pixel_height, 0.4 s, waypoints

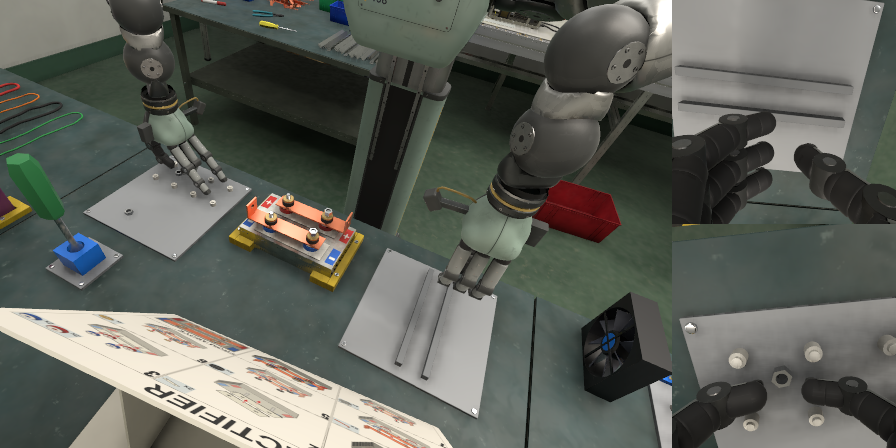R -284 499 603, 0 100 0, 89 0 -45, 21, tips 0 -20 129, 23 103 129, 0 19 130, -23 98 133. L 239 397 304, -1 100 1, 40 0 92, 13, tips 0 16 145, 23 -15 146, 0 -15 147, -23 -15 147. Base. Camera 517, 9 72 69, 99 -12 0

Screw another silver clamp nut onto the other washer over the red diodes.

R178173009500500500499t500500500i500500500m500500500r500504496 L461272120500500500501t500501500i500500500m500500500r500500500 B500500500
